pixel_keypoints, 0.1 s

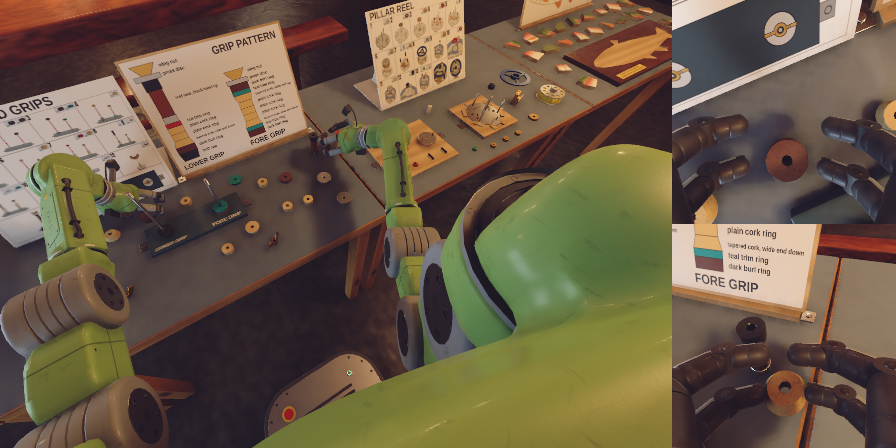R -23 -267 868, -66 -21 72, 65 -64 40, 11, tips 18 -17 128, 18 10 127, -18 23 131, -18 -22 131. L -529 -42 777, -4 18 98, 99 -9 6, 53, tips 18 35 134, 18 -34 134, -18 -35 134, -18 35 134. Base. Camera 1458, 0 -53 -85

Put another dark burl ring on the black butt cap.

R509372458478377461483370457t500500499i500500500m500490496r500508497 L280458504326474504296478503i500500500m500500500r500501500 B500500500
